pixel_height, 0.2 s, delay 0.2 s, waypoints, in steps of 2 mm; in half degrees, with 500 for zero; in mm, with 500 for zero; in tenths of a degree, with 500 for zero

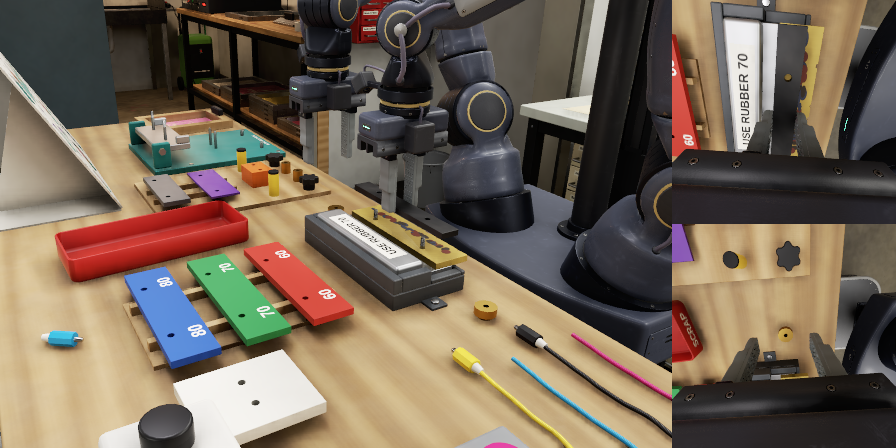R -10 282 942, 0 100 0, 86 0 50, 59. L 89 295 768, 0 100 0, 87 0 50, 25. Base. Camera 1243, 0 40 92, 100 -1 0

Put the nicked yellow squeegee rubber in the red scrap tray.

R332154480500500500500 L417201479500499500475 B500500500
